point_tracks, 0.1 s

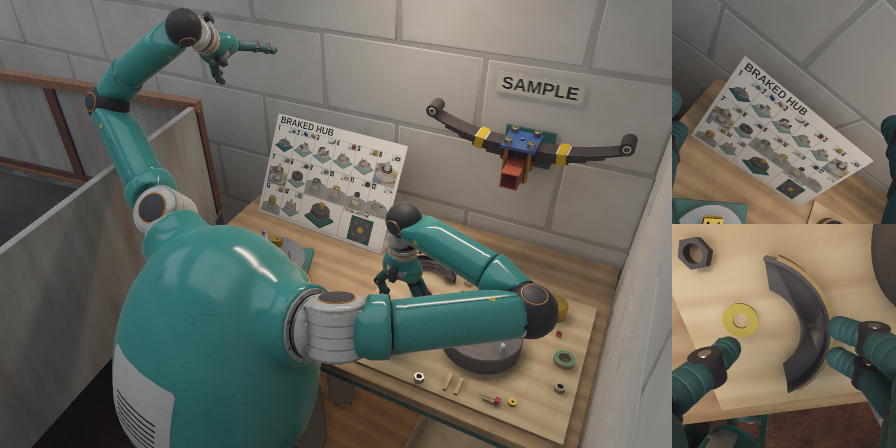R 146 178 1265, 5 79 61, 81 33 -49, 57, tips 0 -38 146, 12 36 147, -12 37 147. L -216 -381 1340, 37 4 93, 88 -33 -34, 126, tips 0 75 145, 12 -74 147, -12 -74 147. Base. Camera 1010, -4 -79 -61
0: (401.4, 262.3, 1.192)
1: (385.4, 295.7, 1.284)
2: (415.4, 309.3, 1.246)
3: (0.000, -0.038, 0.146)
4: (0.012, 0.036, 0.147)
5: (-0.012, 0.037, 0.147)
10: (215.2, 45.5, 1.229)
11: (269.9, 49.0, 1.315)
12: (218.8, 75.2, 1.365)
13: (0.000, 0.075, 0.145)
14: (0.012, -0.074, 0.147)
15: (-0.012, -0.074, 0.147)
base: (0.000, 0.000, 0.000)

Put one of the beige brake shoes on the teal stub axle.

0: (415.3, 272.4, 1.179)
1: (396.5, 308.3, 1.264)
2: (430.8, 316.9, 1.238)
3: (0.000, -0.039, 0.146)
4: (0.012, 0.037, 0.147)
10: (215.2, 45.5, 1.229)
11: (269.8, 49.0, 1.316)
12: (218.7, 75.2, 1.364)
